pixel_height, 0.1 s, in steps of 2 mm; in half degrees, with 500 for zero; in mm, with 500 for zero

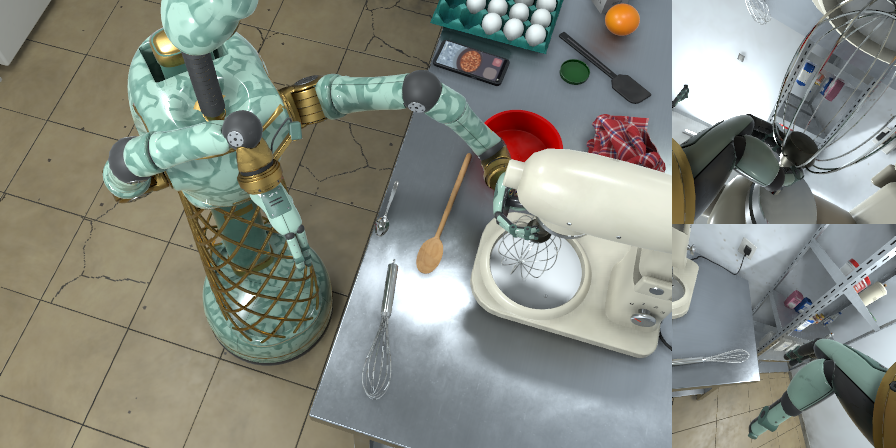R -105 1038 492, 0 100 0, 45 0 -89, 81, tips 13 -10 103, 18 89 104, 3 90 105. L 312 1166 568, 69 -32 -65, 70 8 71, 23, tips 13 -20 104, 21 -57 106, 5 -54 105. Camera 2273, -3 90 44, 100 3 0

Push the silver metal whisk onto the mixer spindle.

R290235617500500500500 L539221553500500500485t503471488i497519493m500509496
